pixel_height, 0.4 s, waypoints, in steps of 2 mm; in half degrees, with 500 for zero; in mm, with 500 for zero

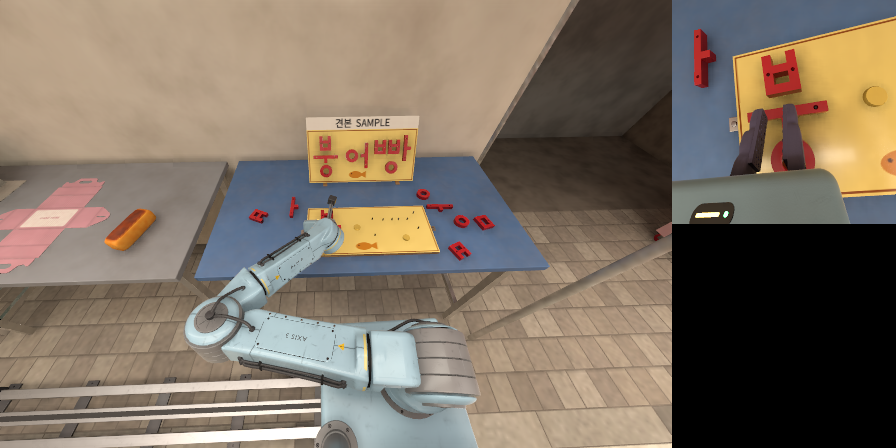R -31 638 516, -2 63 78, 100 -1 3, 19. Camera 1515, 0 78 62, 100 0 0

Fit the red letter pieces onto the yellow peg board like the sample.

R298193455533514494551
